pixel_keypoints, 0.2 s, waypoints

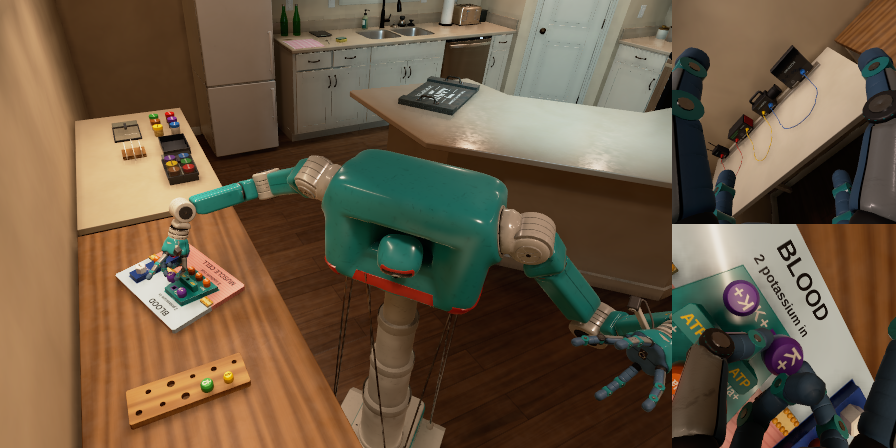R -521 162 1421, -22 96 17, -89 -27 37, 26, tips 0 -20 123, 94 0 110, 0 19 123, 17 0 79. L 484 260 791, -92 31 -25, -38 -51 77, 126, tips 0 73 123, 73 0 123, 0 -73 123, -73 0 123. Base. Camera 1904, 3 -82 -57

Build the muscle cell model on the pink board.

R342525503340581505333576501t500504498i500500500m500492497r500500501 L821680499739674499809770499 B500500500
